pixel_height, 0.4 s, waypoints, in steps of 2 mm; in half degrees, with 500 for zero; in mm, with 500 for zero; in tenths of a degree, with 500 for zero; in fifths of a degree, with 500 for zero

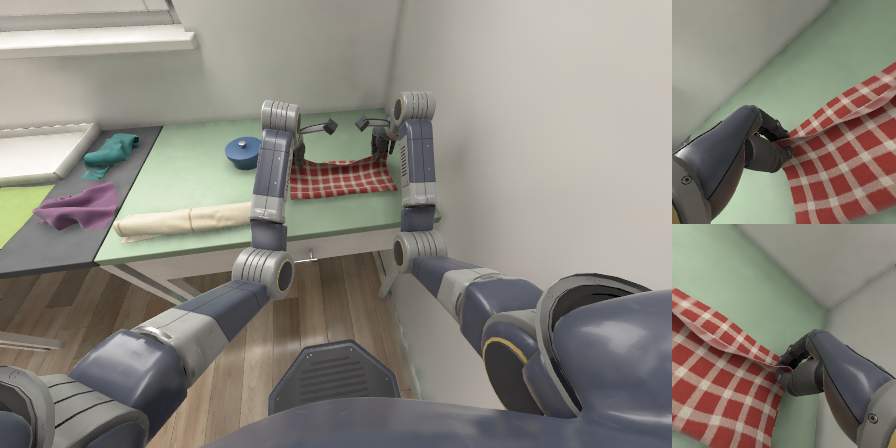R 129 451 577, 0 100 0, -15 0 99, 0, tips 15 43 123, 21 54 125, 4 53 125, -12 48 122, -28 51 110. L -110 450 540, 0 100 1, 15 1 -99, 0, tips 17 -43 123, 22 -56 126, 4 -54 125, -13 -49 122, -28 -51 109. Base. Head -9 54. Camera 1298, 0 82 58, 100 0 0

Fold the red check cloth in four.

R376156422500500500500t502513495i499490496m500497499r500501500l500501500 L299164422499500500500t500486494i499510496m501504498r500500500l500499500 E500500
